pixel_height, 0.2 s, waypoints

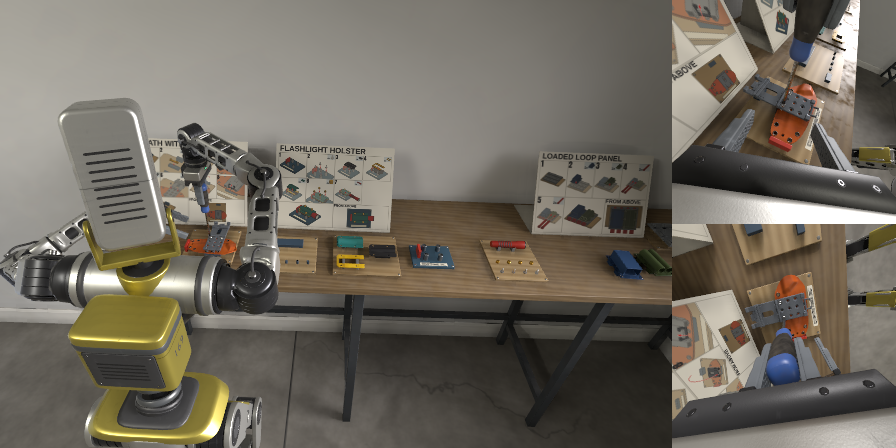R -390 727 1083, 0 100 0, -4 0 -100, 29. L -461 829 1063, 79 57 21, 25 0 -97, 80. Base. Camera 916, 2 60 80, 100 -4 0

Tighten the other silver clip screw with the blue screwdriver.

R202196190500460500491 L183226087 B500500500
